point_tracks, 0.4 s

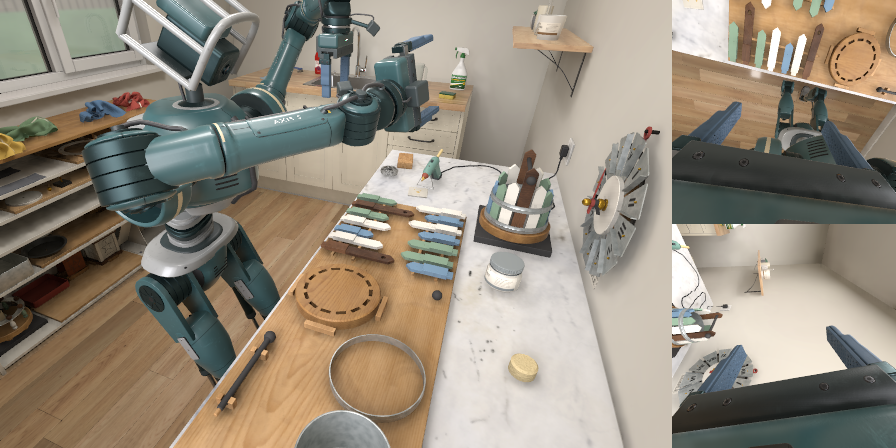R 162 -259 671, 63 -52 57, -22 -83 -51, 110. L -1 -336 939, -2 85 52, -36 48 -80, 110. Base. Camera 1501, 2 -85 -53
0: (389.3, 98.4, 0.602)
1: (430.6, 112.0, 0.704)
2: (423.3, 35.7, 0.638)
10: (335.6, 31.7, 0.876)
11: (324.6, 91.7, 0.887)
12: (343.8, 81.1, 0.990)
base: (0.000, 0.000, 0.000)

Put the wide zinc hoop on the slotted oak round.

0: (402.7, 152.1, 0.590)
1: (437.0, 152.4, 0.697)
2: (493.0, 138.4, 0.579)
10: (335.6, 31.8, 0.876)
11: (324.6, 91.8, 0.887)
12: (343.9, 81.2, 0.990)
